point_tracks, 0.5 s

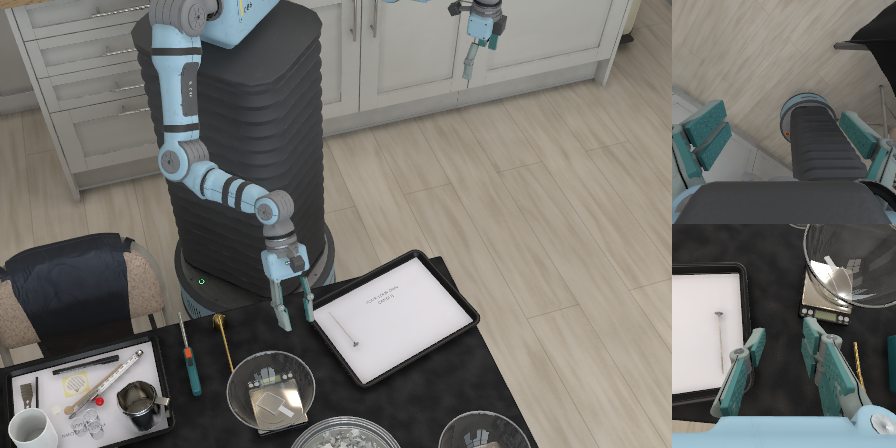R -81 189 1667, 18 96 21, -90 25 -36, 44. L 331 -379 1906, 0 65 76, -46 67 -58, 120. Camera 1490, 0 -65 -76
0: (284.2, 259.6, 1.642)
1: (309.6, 310.7, 1.679)
2: (281.3, 319.7, 1.656)
10: (483.4, 18.4, 1.814)
11: (465.1, 78.4, 1.865)
12: (486.7, 45.0, 1.946)

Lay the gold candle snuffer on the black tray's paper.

0: (223.9, 258.3, 1.662)
1: (252.1, 310.1, 1.686)
2: (222.2, 318.2, 1.672)
10: (483.3, 18.3, 1.814)
11: (465.2, 78.4, 1.865)
12: (486.8, 44.9, 1.946)
